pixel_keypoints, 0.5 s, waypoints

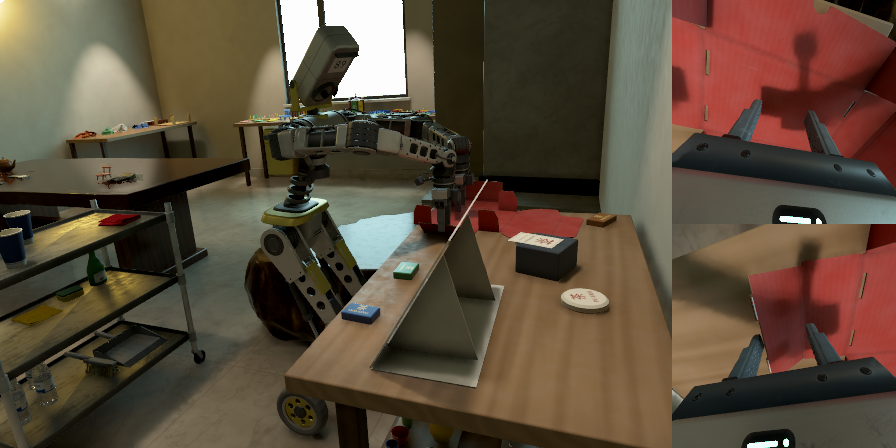R 337 2 1558, 7 96 27, 44 -27 86, 60. L 433 -66 1746, 11 93 35, 42 -36 83, 60. Base. Camera 537, -8 -95 -30

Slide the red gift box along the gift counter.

R605444500602505501610494500 L627430523631474518625483519
